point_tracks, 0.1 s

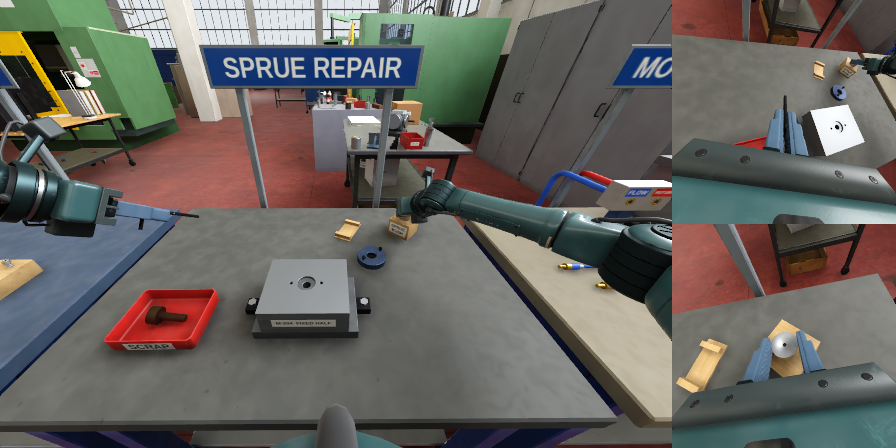R 219 -36 701, -4 11 99, 100 -4 4, 35. L -305 -16 383, 40 14 91, 90 11 -41, 4. Base. Head 0 34. Camera 444, 0 -82 -57
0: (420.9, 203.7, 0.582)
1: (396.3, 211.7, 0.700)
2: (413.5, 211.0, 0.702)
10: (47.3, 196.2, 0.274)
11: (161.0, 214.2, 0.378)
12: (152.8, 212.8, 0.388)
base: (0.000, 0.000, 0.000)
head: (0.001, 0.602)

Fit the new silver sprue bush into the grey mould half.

0: (422.7, 196.4, 0.569)
1: (402.9, 205.5, 0.688)
2: (409.3, 205.2, 0.689)
10: (46.9, 196.4, 0.274)
11: (160.1, 214.2, 0.379)
12: (153.4, 213.1, 0.387)
head: (0.003, 0.600)
